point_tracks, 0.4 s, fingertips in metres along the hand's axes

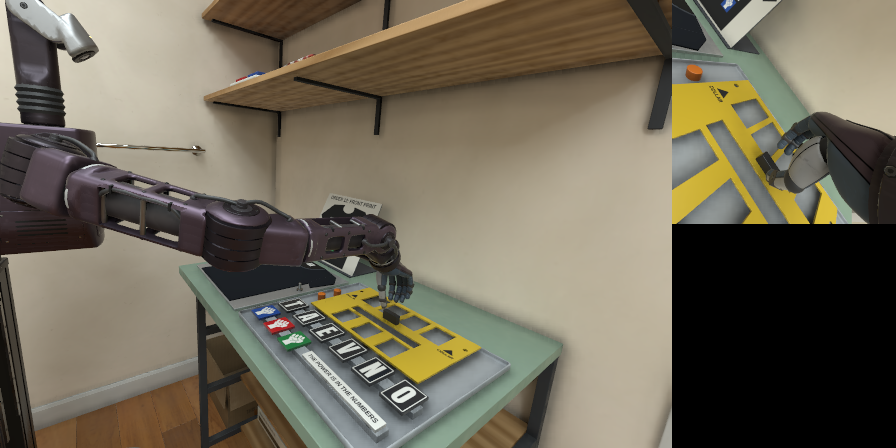R 120 173 729, -1 98 21, 59 -16 79, 30, tips 13 18 104, 18 60 105, 3 60 105, -10 61 102, -23 63 92. Camera 1186, 6 -98 -21
0: (389.9, 248.4, 0.704)
1: (382.4, 302.6, 0.709)
2: (392.3, 295.0, 0.748)
3 thumb: (0.013, 0.018, 0.104)
4 index: (0.018, 0.060, 0.105)
5 middle: (0.003, 0.060, 0.105)
6 ring: (-0.010, 0.061, 0.102)
7 little: (-0.023, 0.063, 0.092)

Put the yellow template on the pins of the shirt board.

0: (394.0, 254.5, 0.712)
1: (383.6, 307.7, 0.717)
2: (394.3, 300.7, 0.756)
4 index: (0.018, 0.061, 0.105)
5 middle: (0.003, 0.061, 0.105)
